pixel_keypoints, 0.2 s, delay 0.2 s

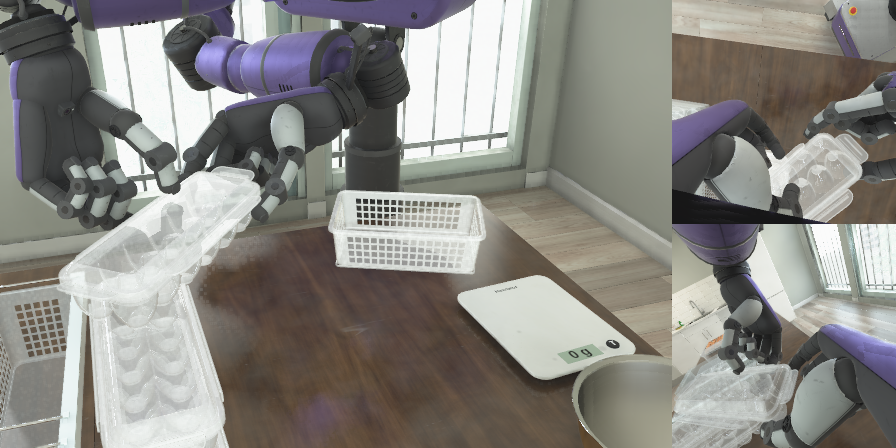R -160 -35 965, -29 82 -50, -94 -15 31, 60, tips 26 24 218, 26 142 219, 11 79 110, -18 75 98, -39 73 89. L -234 -22 893, 76 65 -10, 47 -65 -60, 31, tips 27 -42 202, 28 -122 204, 11 -77 130, -17 -70 116, -37 -69 104. Camera 590, -1 -89 -45

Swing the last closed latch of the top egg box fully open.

R418369500409467502369458498t502535495i503465495m500500500r499500500l501499500 L269392497340459498329493495t500500500i500500500m500500500r500500499l500500499
